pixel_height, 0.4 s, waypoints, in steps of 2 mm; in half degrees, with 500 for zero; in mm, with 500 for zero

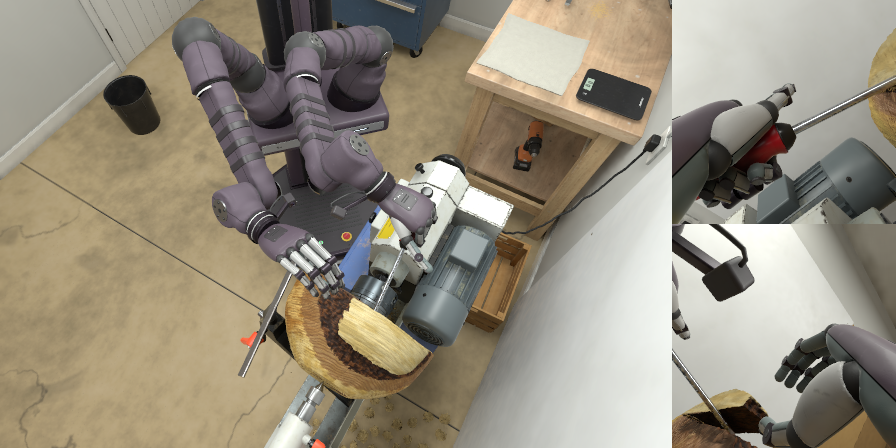R -35 750 283, 59 48 -65, 41 -87 -28, 43, tips 15 14 139, 21 72 140, 4 73 140, -12 74 136, -27 77 120. L 146 829 391, 34 92 -19, -74 39 56, 0, tips 71 -110 88, 21 -23 66, 5 -26 55, -11 -25 51, -26 -27 64. Camera 2053, -3 88 48, 100 3 0

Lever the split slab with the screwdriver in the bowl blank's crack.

R339293646504502507503t499497500i500501501m500500501r500500500l500500500 L415253599501494520500t500500500i501497498m500497502r500499497l500499498
